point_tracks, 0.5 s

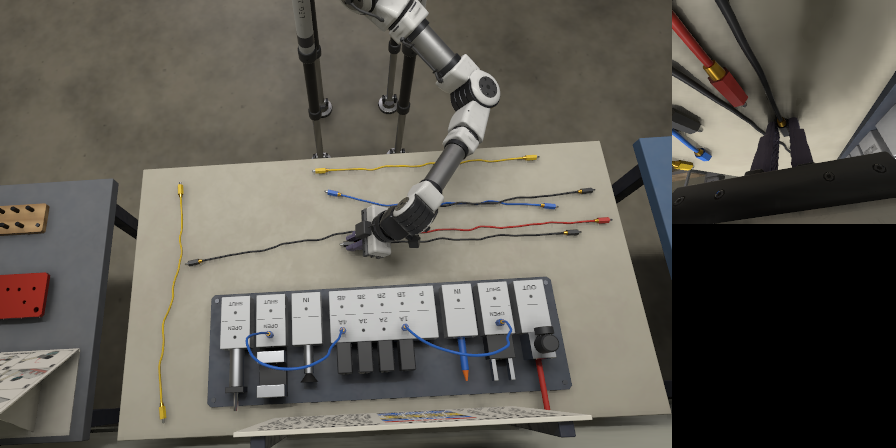R 39 46 1142, -54 29 79, 1 94 -33, 14. Base. Camera 1110, -4 -33 -94
0: (381.4, 228.1, 1.047)
1: (350.9, 235.3, 1.148)
2: (351.2, 248.6, 1.137)
base: (0.000, 0.000, 0.000)

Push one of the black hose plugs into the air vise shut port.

0: (379.0, 225.7, 1.011)
1: (350.5, 235.2, 1.114)
2: (350.3, 243.3, 1.108)
